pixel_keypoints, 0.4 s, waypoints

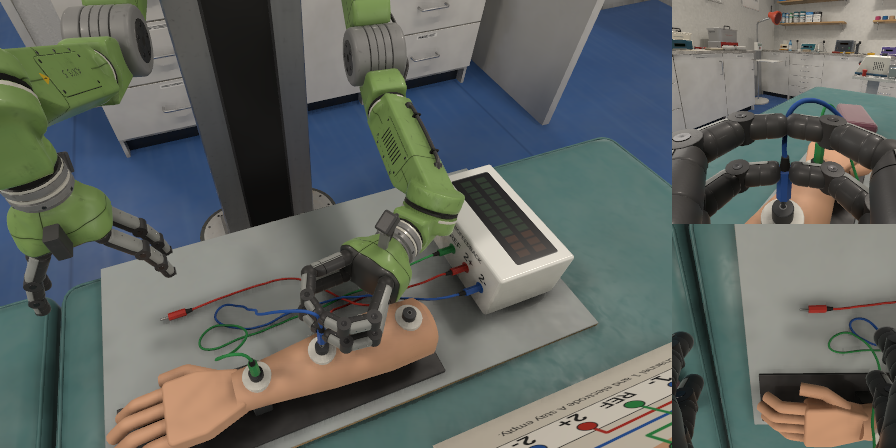R -290 65 538, 0 65 76, 93 -28 24, 126, tips 18 -74 147, 18 74 147, -18 74 147, -18 -74 147. L -21 119 481, -63 58 -52, -78 -49 40, 0, tips 18 7 131, 18 -5 131, -18 -9 129, -18 11 129. Base. Camera 612, 0 -65 -76

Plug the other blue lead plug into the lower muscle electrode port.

R224480500 L541559506472650508488668505t500481484i500528475m500526479r500473480 B500500500
